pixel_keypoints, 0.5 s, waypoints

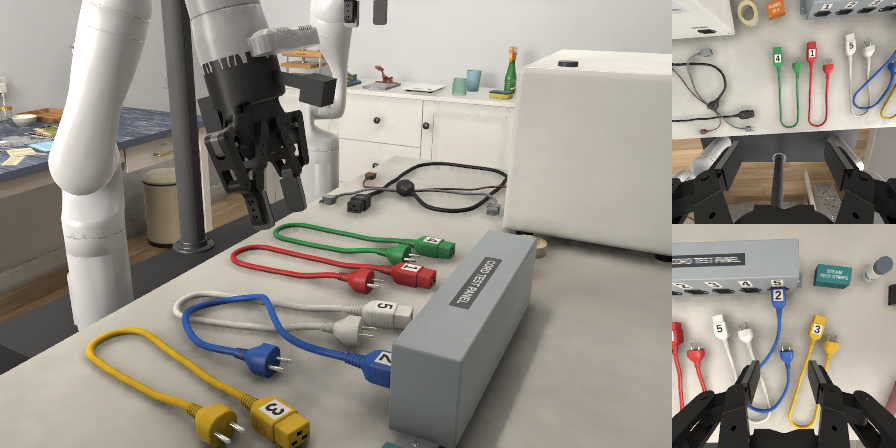R -61 -25 655, 24 95 21, -49 31 -82, 54. L 47 -318 979, -1 94 34, -52 29 -80, 85. Camera 414, 1 -94 -34

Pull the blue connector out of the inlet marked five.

R478494536543625512512671512 L531103500512193500545190500
